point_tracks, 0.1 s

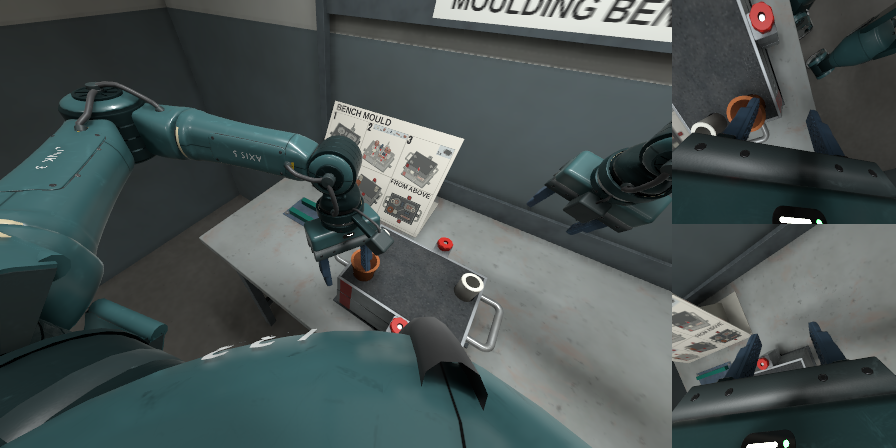R 391 -18 428, 18 29 94, 67 67 -33, 65. L 20 85 441, 10 77 63, -92 31 -23, 65. Base. Camera 581, 0 -67 -74
0: (616.9, 182.7, 0.315)
1: (532.0, 197.6, 0.442)
2: (578.3, 228.9, 0.414)
10: (340.5, 218.3, 0.365)
11: (324.4, 277.9, 0.431)
12: (366.7, 261.5, 0.451)
base: (0.000, 0.000, 0.000)

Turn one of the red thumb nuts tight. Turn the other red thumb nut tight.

0: (638.8, 182.2, 0.303)
1: (545.9, 194.4, 0.430)
2: (593.7, 226.7, 0.404)
10: (322.1, 208.8, 0.378)
11: (315.5, 272.5, 0.436)
12: (351.3, 248.3, 0.469)
